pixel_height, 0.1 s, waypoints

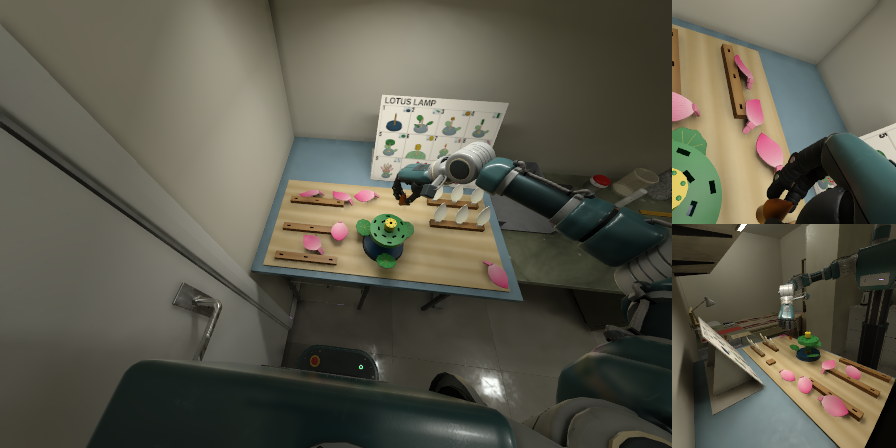R 202 526 424, 3 100 0, -66 2 75, 12, tips 15 33 124, 25 60 125, 5 59 125, -10 43 56, -22 42 51. Base. Head 7 58. Camera 684, 0 85 53, 100 0 0

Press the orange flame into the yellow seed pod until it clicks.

R400200191499484499490t503522492i497488495m500491495r500500500l500500500 B501500500
